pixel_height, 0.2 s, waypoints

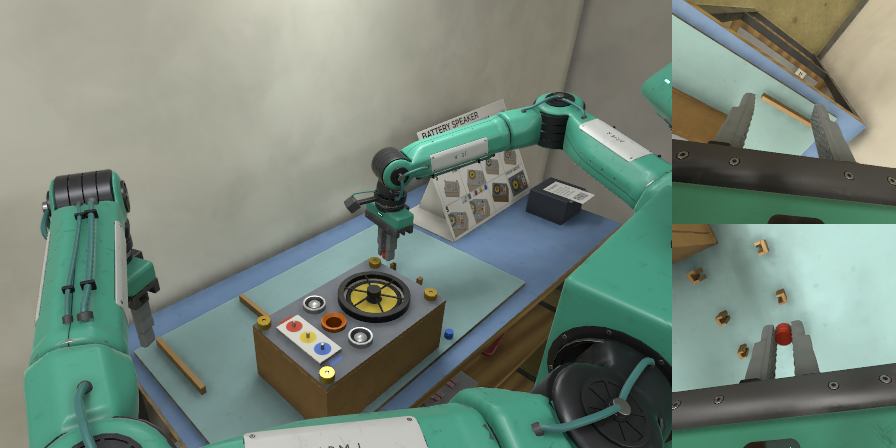R 115 636 939, -1 100 0, -55 0 84, 16. L -295 494 531, 1 100 0, -92 0 39, 56. Base. Camera 716, 0 51 86, 100 0 0

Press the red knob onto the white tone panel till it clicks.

R382237129500500500484 L127329222500500500500 B500500500
